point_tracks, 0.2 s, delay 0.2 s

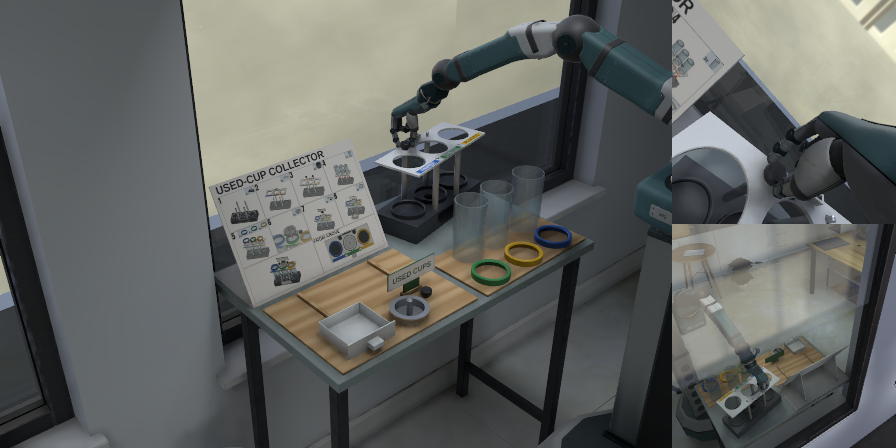R 184 -217 2078, 3 87 50, -74 -32 59, 4, tips 3 33 125, 28 58 126, 7 45 70. Base. Camera 1077, -3 -87 -50
0: (404.9, 98.5, 2.018)
1: (407.6, 142.3, 2.071)
2: (400.5, 140.0, 2.085)
3: (0.003, 0.033, 0.125)
4: (0.028, 0.058, 0.126)
5: (0.007, 0.045, 0.070)
base: (0.000, 0.000, 0.000)

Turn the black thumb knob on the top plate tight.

0: (405.0, 98.6, 2.018)
1: (407.2, 142.2, 2.072)
2: (401.2, 140.3, 2.084)
3: (0.018, 0.045, 0.120)
4: (0.019, 0.046, 0.119)
5: (0.007, 0.045, 0.069)
